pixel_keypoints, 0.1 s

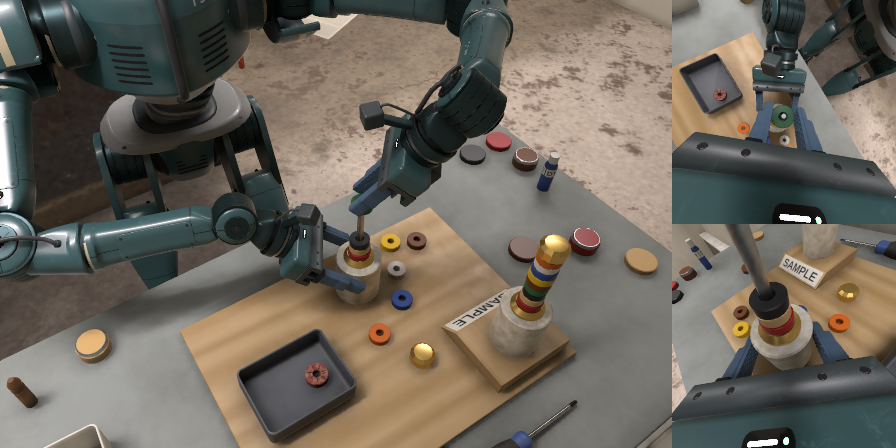R 30 66 895, 84 36 40, 1 74 -67, 71. L 35 -38 778, -56 47 68, 16 -74 65, 30. Base. Camera 784, 0 -66 -75

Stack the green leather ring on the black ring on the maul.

R452521500517531496519591504 L582390505525454492523469518 B500500500
